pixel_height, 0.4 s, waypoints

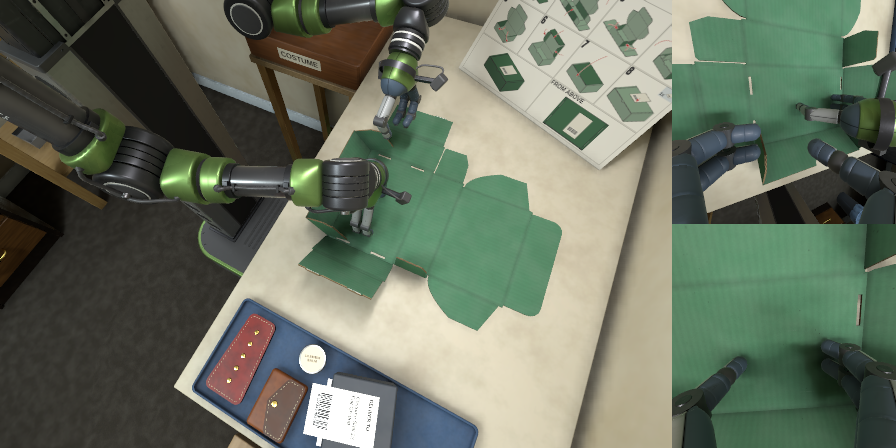R 25 686 300, 9 99 -6, -42 -2 -91, 81, tips 0 -49 145, 12 48 147, -12 49 146. L 71 581 430, -5 91 -42, -53 -38 -76, 45, tips 0 32 130, 12 -30 130, -12 -30 131. Base. Camera 706, -8 93 37, 100 9 0

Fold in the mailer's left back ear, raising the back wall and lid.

R372213003502500499497t500498501i500500500m500491502 L447137073515514509501t500500500i500500500m500500500 B500500500
